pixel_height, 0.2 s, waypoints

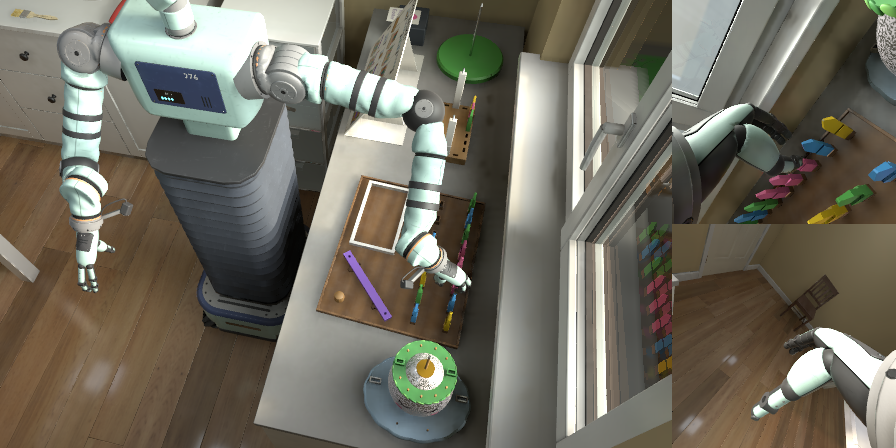R -555 1112 569, 0 100 0, -22 0 -98, 81, tips 13 -10 103, 18 89 104, 3 90 105. L 239 1244 578, 4 99 14, -96 0 29, 27, tips 12 -19 104, 17 -59 106, 3 -59 105. Base. Camera 1405, -2 85 52, 100 3 0

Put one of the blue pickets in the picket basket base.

R102268293500500500500t500500500 L454290134500500500501t500500500i500500500m500500500
